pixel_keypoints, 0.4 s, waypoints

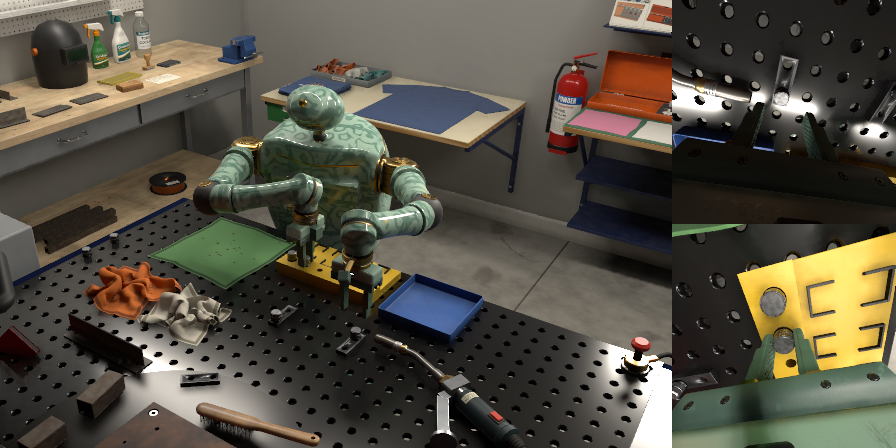R -82 97 1900, -1 89 47, 56 -38 74, 25. L 45 195 1624, -2 88 47, -83 -28 49, 50. Base. Camera 1026, 1 -88 -47

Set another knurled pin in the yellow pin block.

R469493500462559496476545504 L520558500 B500500500
